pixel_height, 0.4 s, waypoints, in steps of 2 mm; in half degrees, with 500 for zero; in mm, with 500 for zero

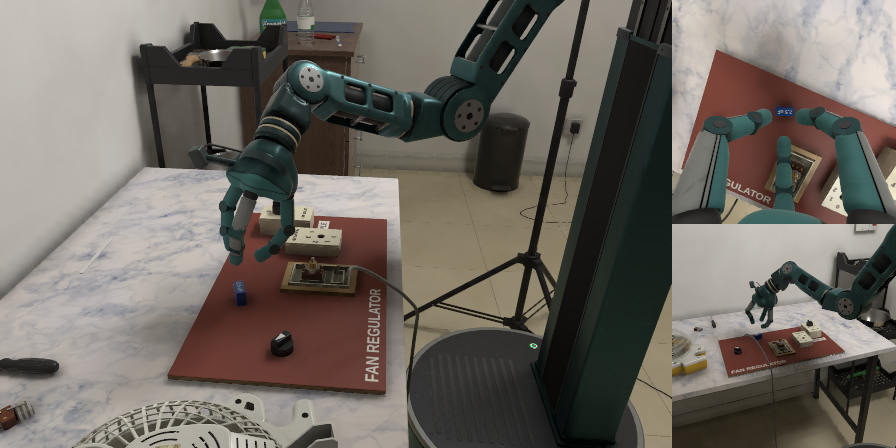R -128 391 657, -29 94 -16, 18 22 96, 34, tips 0 -25 152, 22 13 153, -22 13 152. Camera 1186, 1 47 88, 100 -1 0

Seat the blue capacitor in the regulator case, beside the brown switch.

R234281372518500466500t500500500i500501500m500500501
